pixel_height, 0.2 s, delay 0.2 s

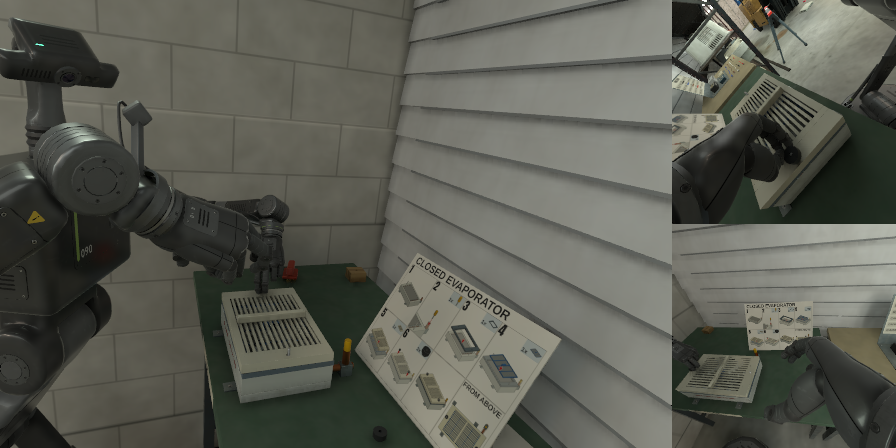R -135 214 521, -11 76 64, 98 0 18, 78, tips 15 0 124, 24 93 126, 7 94 125, -10 41 66, -21 39 60. L -152 499 1049, 1 100 -1, -8 1 100, 0, tips 7 -53 116, 25 -63 125, 6 -59 124, -10 -43 56, -22 -42 51. Base. Camera 609, 3 27 96, 99 -10 0

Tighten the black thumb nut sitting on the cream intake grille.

R218258394500500500499t500500500i500500500m500500500r500500500l499500500 L261286108501500500540t505540506i500484500m501477502r500502508l501503506 B500500500
